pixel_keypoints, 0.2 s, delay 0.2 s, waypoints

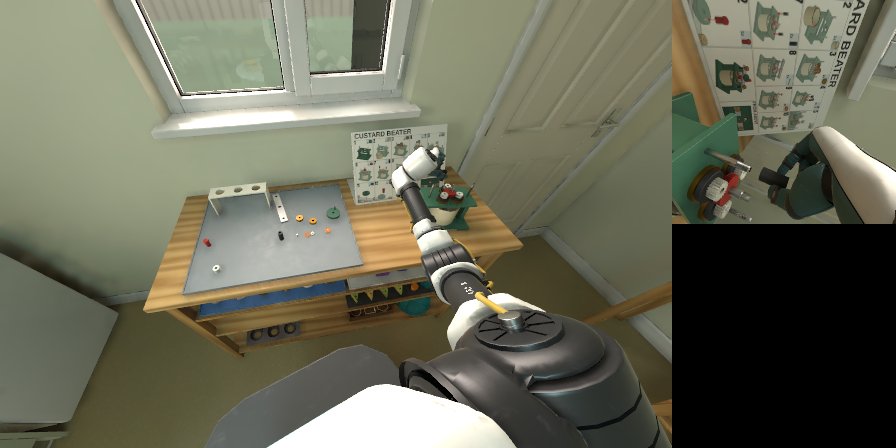R 381 -183 802, 85 26 45, -16 -70 70, 6, tips 17 31 125, 16 60 125, 7 45 65, -10 42 57, -22 41 52. Base. Head -25 48. Camera 1542, 0 -67 -75

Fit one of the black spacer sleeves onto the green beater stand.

R577406484601427490599424480t500506499i500494499m500500500r500500501l501500500 B499500500
